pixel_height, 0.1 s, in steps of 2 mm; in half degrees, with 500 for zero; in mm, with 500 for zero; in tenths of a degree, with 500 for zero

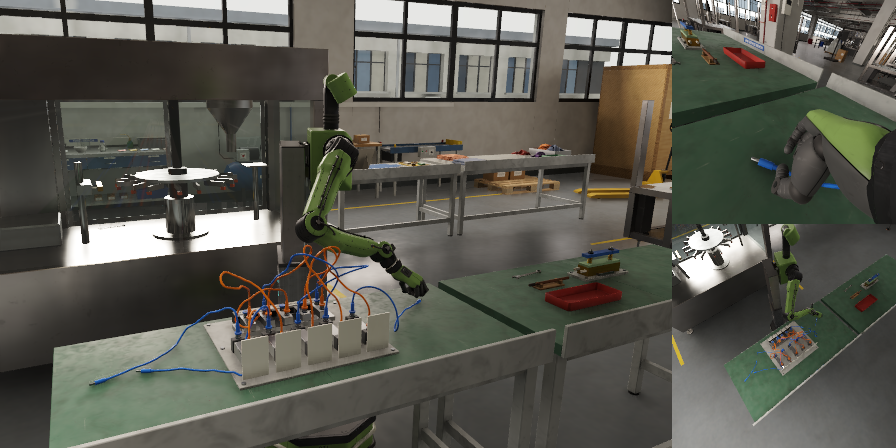R 303 742 1884, 20 93 30, 85 -1 -52, 9, tips 17 30 107, 18 64 108, 7 43 75, -10 40 66. Base. Camera 1629, 0 24 97, 100 -1 0

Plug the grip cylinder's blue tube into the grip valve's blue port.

R415296442500502500499t500500500i500500500m500500500r500500500 B500500500
